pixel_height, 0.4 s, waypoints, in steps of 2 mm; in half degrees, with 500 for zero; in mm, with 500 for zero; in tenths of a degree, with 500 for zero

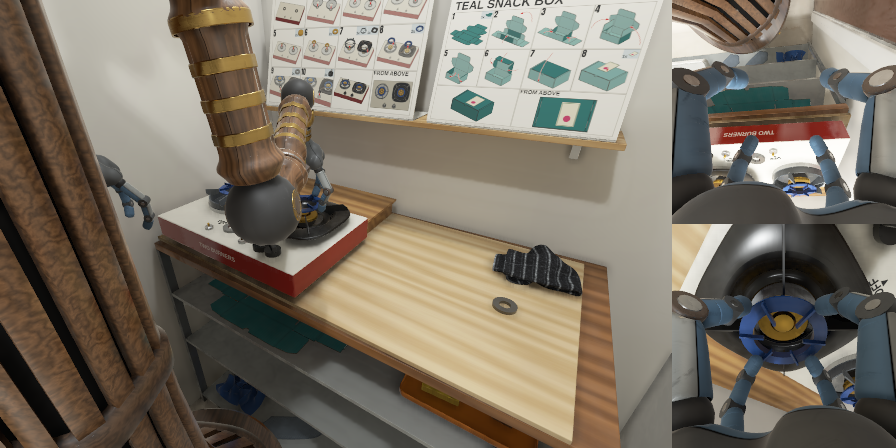R -99 389 885, -3 99 11, -83 -9 56, 102, tips 0 -65 178, 64 -1 178, 0 57 178, -57 -1 178. L -529 379 711, 9 99 11, -99 10 -10, 120, tips 0 70 179, 69 0 179, 0 -69 179, -69 0 179. Base. Camera 1362, -1 47 88, 100 1 0

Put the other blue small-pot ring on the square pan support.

R302200484500500500486t500509499i487497498m501490498r510500498 L116226491500500500501t500500500i500500500m500500500r500500500 B500500500
